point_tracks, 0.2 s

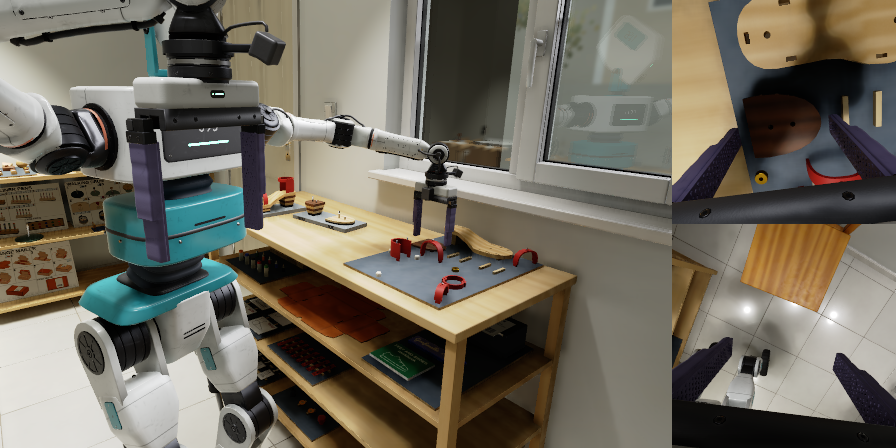R -142 10 512, -1 96 28, -55 23 -80, 128. L 298 39 1402, -2 96 28, 61 23 -76, 112. Base. Camera 472, 1 -96 -28
0: (202.8, 123.6, 0.479)
1: (255.1, 217.4, 0.572)
2: (153.1, 249.2, 0.453)
10: (433.7, 198.0, 1.369)
11: (447.7, 241.1, 1.352)
12: (414.9, 230.5, 1.452)
base: (0.000, 0.000, 0.000)

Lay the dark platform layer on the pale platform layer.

0: (202.8, 123.7, 0.479)
1: (255.2, 217.5, 0.572)
2: (153.1, 249.2, 0.453)
10: (433.8, 200.0, 1.369)
11: (447.8, 243.1, 1.353)
12: (415.0, 232.3, 1.453)
